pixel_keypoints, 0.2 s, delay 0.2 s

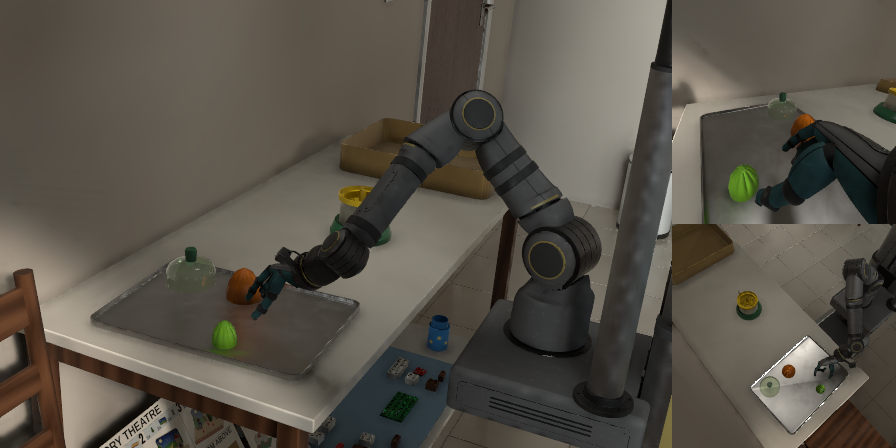R -144 140 1507, -66 74 14, -25 -38 89, 38, tips 13 4 105, 13 74 105, 5 36 63. Base. Camera 782, 6 -92 -38

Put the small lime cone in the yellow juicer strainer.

R458549494417639492412613496t500500500i500501500m500500500 B500500500
